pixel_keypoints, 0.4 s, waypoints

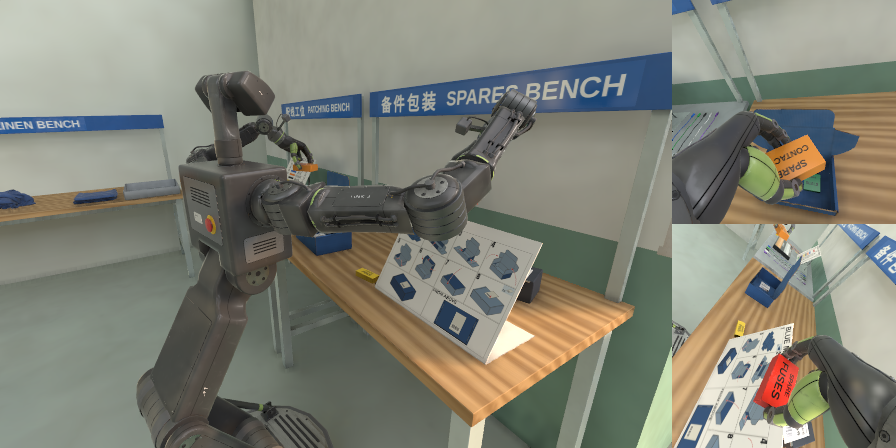R 311 -75 808, 2 94 35, -31 -32 89, 71, tips 15 8 125, 24 94 127, 7 93 125, -10 42 56, -22 42 51. L -125 -241 1336, 40 91 6, -59 31 -75, 45, tips 15 -13 124, 24 -73 126, 6 -72 125, -10 -43 55, -22 -41 51. Base. Camera 543, -3 -95 -31

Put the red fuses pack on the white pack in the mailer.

R628379500633458508613447492t500516499i500498500m500487499r500500500l500500500 L457370500464412504472409496t501481498i499509498m500508498r500500500l501501501 B513618454
